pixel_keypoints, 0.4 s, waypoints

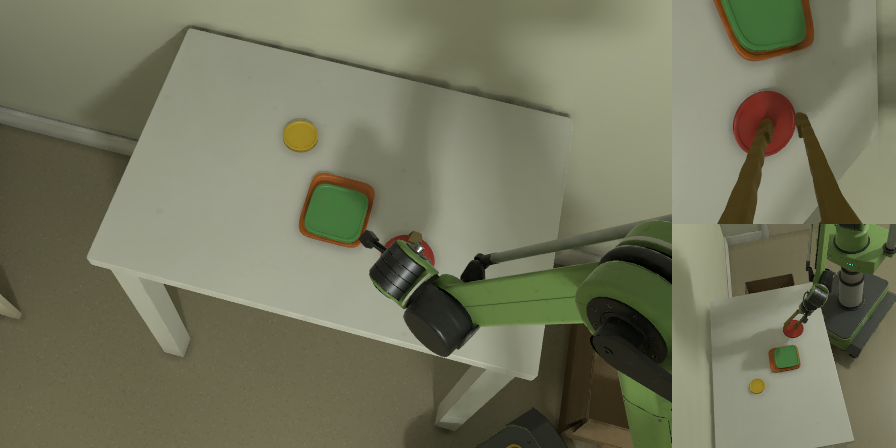R 146 50 1421, 17 -10 98, 33 -93 -15, 35. Camera 1338, 4 -43 -90

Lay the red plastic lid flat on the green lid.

R545606478545610480557566479
